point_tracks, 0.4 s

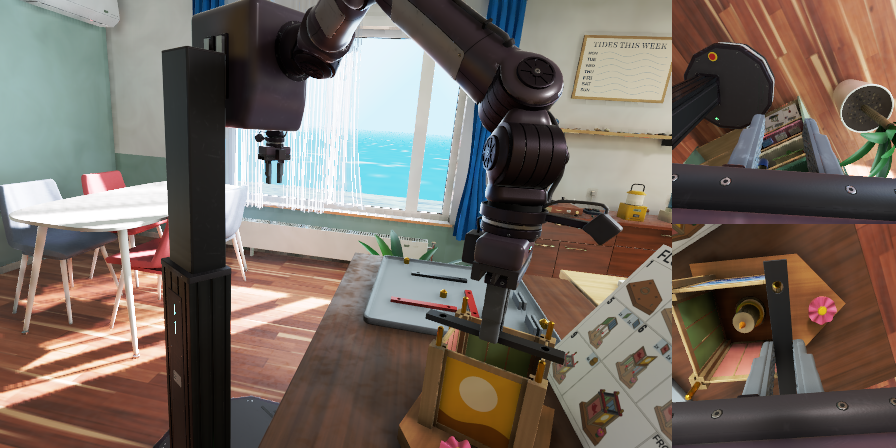R 191 126 466, -7 97 24, -55 17 -82, 17. L -224 -159 1380, -7 97 25, 70 -14 70, 36. Base. Camera 422, 7 -97 -25
0: (508.2, 231.6, 0.437)
1: (494.2, 320.3, 0.482)
2: (487.7, 332.0, 0.451)
10: (274.0, 145.5, 1.350)
11: (279.3, 178.8, 1.399)
12: (266.7, 179.6, 1.360)
base: (0.000, 0.000, 0.000)

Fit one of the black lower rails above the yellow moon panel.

0: (508.4, 232.7, 0.438)
1: (493.4, 322.3, 0.479)
2: (488.5, 331.3, 0.456)
10: (273.9, 145.6, 1.351)
11: (279.2, 178.9, 1.400)
12: (266.6, 179.7, 1.361)
